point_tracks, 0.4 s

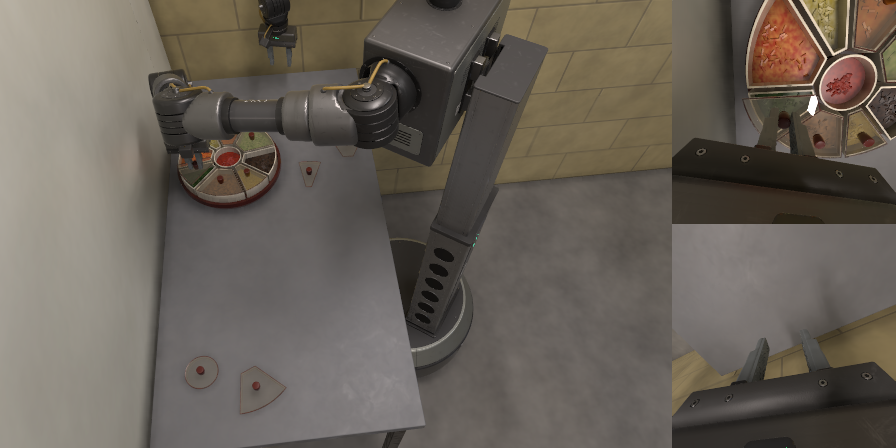R -175 -516 1682, 0 54 84, -99 -10 6, 44. L -395 -168 1496, 0 54 84, 100 -3 3, 16. Base. Camera 1257, 0 -54 -84
0: (276.1, 27.9, 1.581)
1: (289.7, 60.9, 1.680)
2: (269.7, 59.3, 1.684)
10: (184.6, 134.1, 1.395)
11: (201.1, 162.9, 1.496)
12: (188.2, 163.4, 1.495)
base: (0.000, 0.000, 0.000)

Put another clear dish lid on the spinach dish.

0: (276.1, 27.9, 1.581)
1: (289.8, 60.9, 1.680)
2: (269.7, 59.3, 1.684)
10: (185.5, 135.6, 1.400)
11: (199.1, 164.4, 1.501)
12: (191.8, 164.6, 1.501)
